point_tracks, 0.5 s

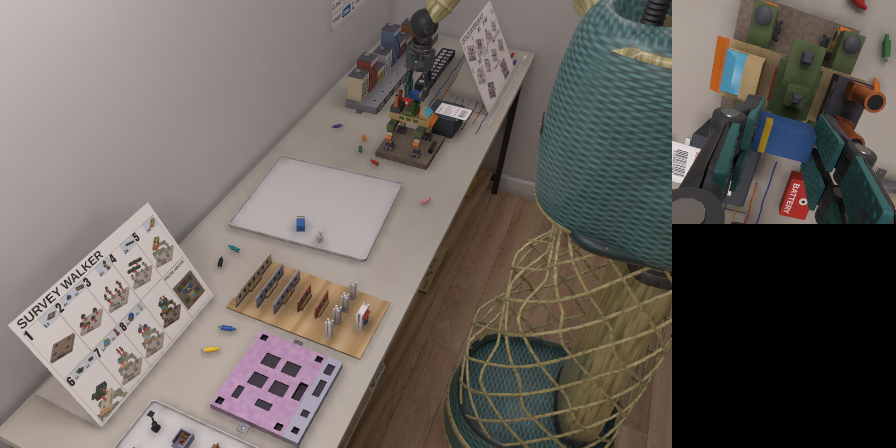R 266 -435 1993, -1 75 66, -90 -29 32, 43. Base. Camera 1188, 1 -75 -66
0: (419.6, 56.6, 1.913)
1: (425.1, 92.8, 1.982)
2: (406.9, 88.5, 2.003)
base: (0.000, 0.000, 0.000)

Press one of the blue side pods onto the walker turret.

0: (419.2, 60.7, 1.923)
1: (423.3, 96.2, 1.994)
2: (408.0, 92.6, 2.011)
